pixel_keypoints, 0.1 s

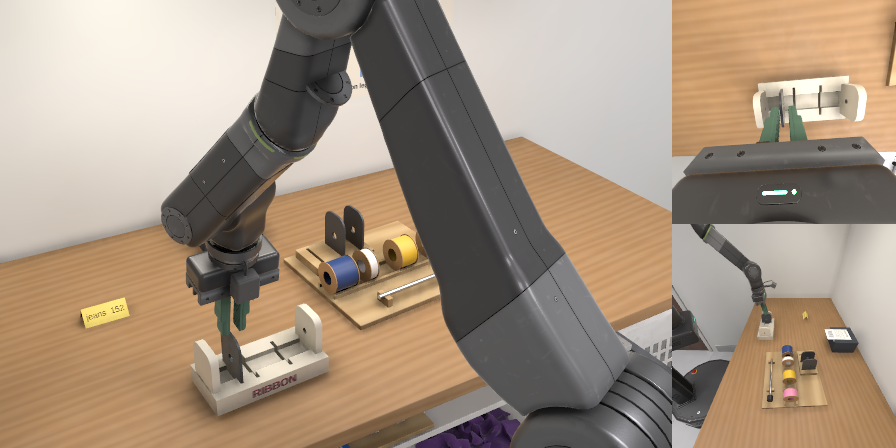R -141 133 1043, -10 79 61, 84 -25 47, 13. Camera 737, 1 -87 -49

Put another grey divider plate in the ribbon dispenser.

R407509513391619510419604515
